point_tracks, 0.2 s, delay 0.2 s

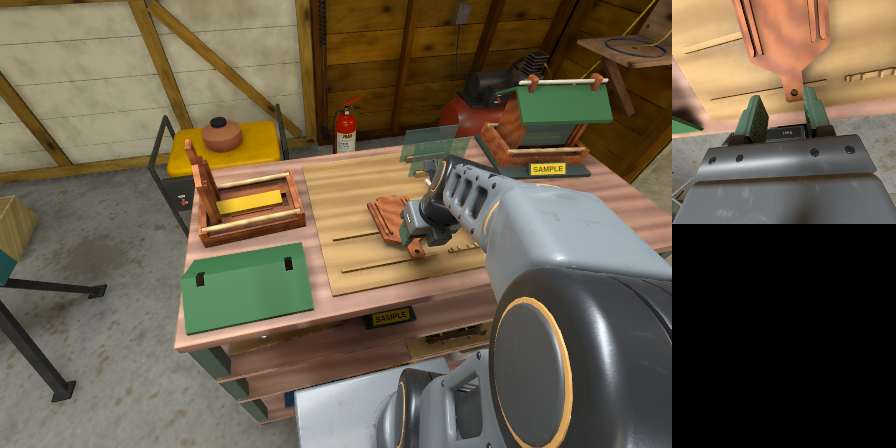R 164 21 614, -10 42 90, 98 -11 16, 46. Base. Head -12 48. Camera 1427, 0 -67 -74
0: (441.6, 205.2, 0.505)
1: (401.5, 235.4, 0.608)
2: (432.2, 231.6, 0.619)
base: (0.000, 0.000, 0.000)
head: (-0.210, 0.838)

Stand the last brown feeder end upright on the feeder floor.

0: (443.4, 216.8, 0.519)
1: (404.9, 243.1, 0.625)
2: (434.7, 237.8, 0.635)
